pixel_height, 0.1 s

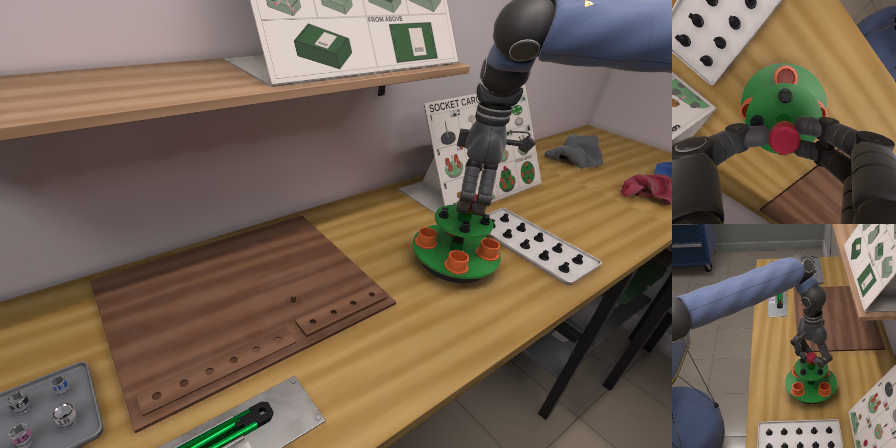R 296 423 731, 0 100 0, -25 -1 -97, 26, tips 0 -27 158, 15 21 160, -15 22 160. Base. Camera 574, 3 55 83, 100 -6 0

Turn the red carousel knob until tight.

R468202152500549499485t500506497i500493497m500492497 B500500500
